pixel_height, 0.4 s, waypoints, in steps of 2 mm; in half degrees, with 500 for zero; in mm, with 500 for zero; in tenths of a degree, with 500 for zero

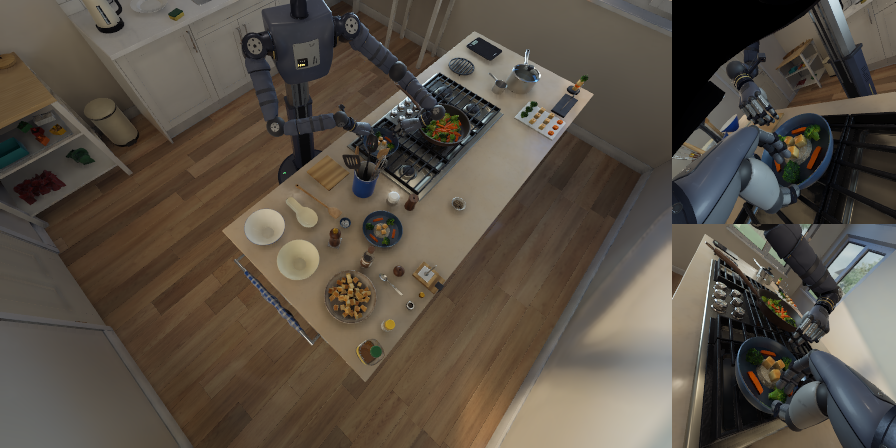R 200 1174 1067, 24 97 4, 96 -24 15, 16, tips 15 31 124, 21 62 125, 4 63 125, -13 63 122, -27 65 109. L 391 1174 1091, -24 97 -2, 96 25 10, 38, tips 15 -20 125, 24 -73 126, 6 -73 126, -10 -40 66, -21 -39 60. Base. Camera 2210, 3 91 42, 100 -3 0

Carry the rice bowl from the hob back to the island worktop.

R364137516500500500501t500501500i500500500m500500500r500500500l500500500 L399135516501501499501t500501500r500501500l500500500 B500500500
